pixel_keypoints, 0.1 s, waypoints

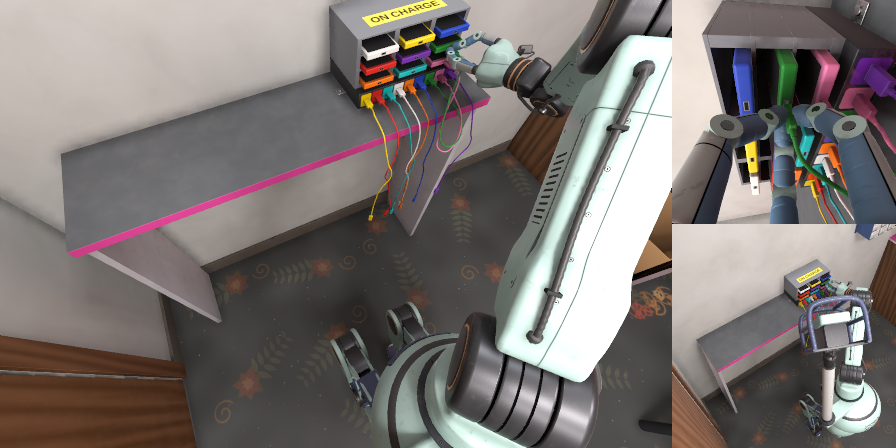R 282 -408 710, -57 -62 54, -27 76 59, 3, tips 0 -4 146, 8 11 147, -9 6 148. Base. Head -25 62. Camera 1389, 0 -47 -88

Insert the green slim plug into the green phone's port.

R659262504618230507615242501t500516489i487484490m508495496 B500500500 E505495
